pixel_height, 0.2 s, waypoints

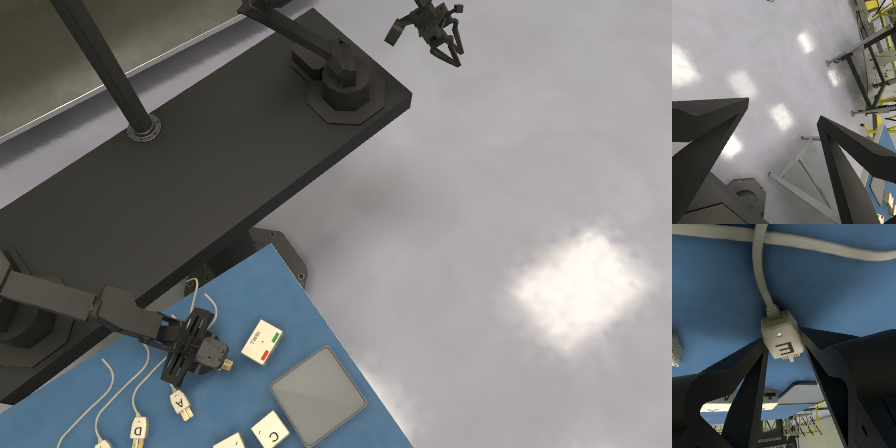R -281 1110 197, 35 93 -12, 35 -1 94, 29. L 249 926 831, 58 67 -47, -25 -40 -88, 66. Camera 1127, -2 91 41, 100 2 0

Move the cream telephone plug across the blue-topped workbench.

R218337061501543497490 L428084191504540488500
